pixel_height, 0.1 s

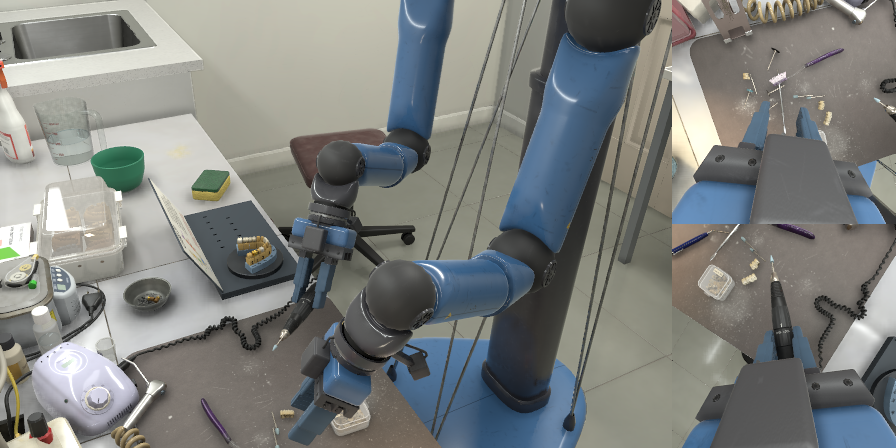R -47 635 785, -23 82 -52, -92 0 40, 26. L -44 614 526, -50 87 0, 0 0 100, 40. Base. Camera 716, 0 53 85, 100 1 0

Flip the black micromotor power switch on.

R309297082500500500488 L303416102 B497514465
